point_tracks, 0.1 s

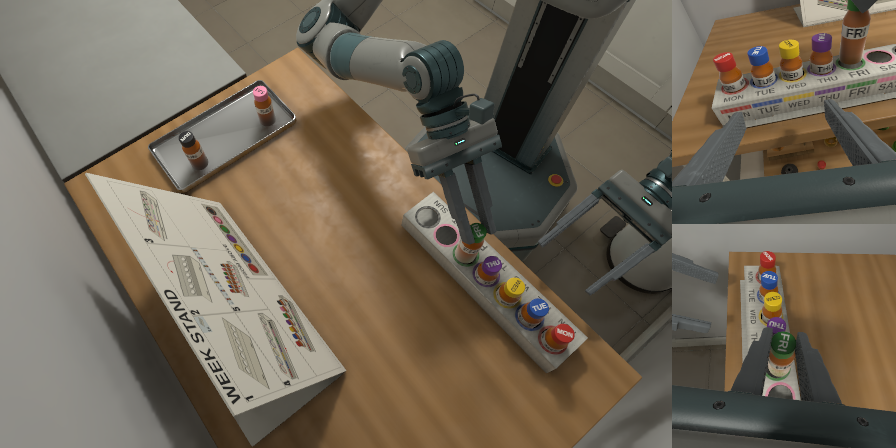R 226 10 756, 34 89 30, -90 40 -15, 29. L 397 68 806, -72 66 20, -56 -73 40, 96. Base. Camera 835, -5 -45 -89
0: (456.5, 159.7, 0.720)
1: (489.3, 223.4, 0.760)
2: (463.3, 235.6, 0.752)
10: (627.2, 216.2, 0.782)
11: (542.8, 237.7, 0.829)
12: (594.1, 289.6, 0.782)
base: (0.000, 0.000, 0.000)

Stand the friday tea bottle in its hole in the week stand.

0: (454.4, 165.5, 0.734)
1: (482.3, 229.8, 0.773)
2: (465.7, 237.6, 0.768)
10: (627.2, 216.2, 0.782)
11: (542.8, 237.8, 0.829)
12: (594.2, 289.7, 0.782)
